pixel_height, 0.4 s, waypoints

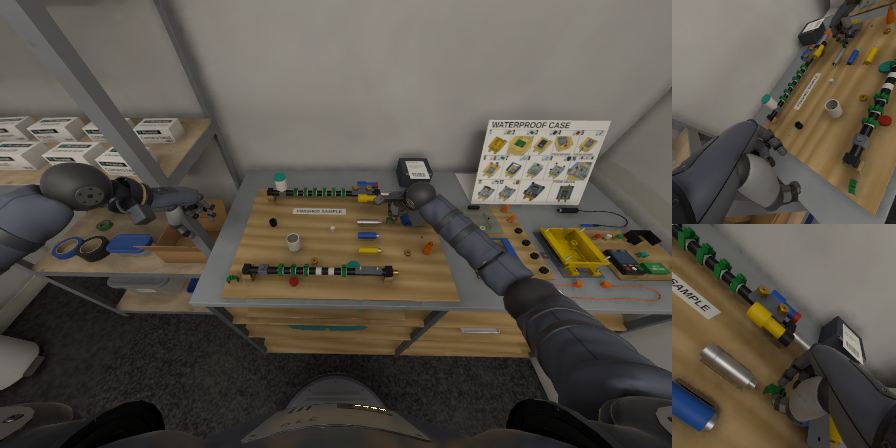R 196 588 527, 0 100 0, -6 0 100, 3, tips 15 34 125, 16 61 125, 6 44 75, -10 40 67, -22 39 60. L -328 421 348, 0 100 1, -50 0 -87, 25, tips 15 -19 124, 15 -75 125, 6 -43 74, -10 -40 66, -22 -39 60. Base. Head 0 50. Camera 631, 0 77 64, 100 0 0

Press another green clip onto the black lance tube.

R391215046500500500497t500506498i500494498m500500500r500500499l501500499 L200224210t500499500i500500500m500500500r500500499l500500500 B500500500 E501500
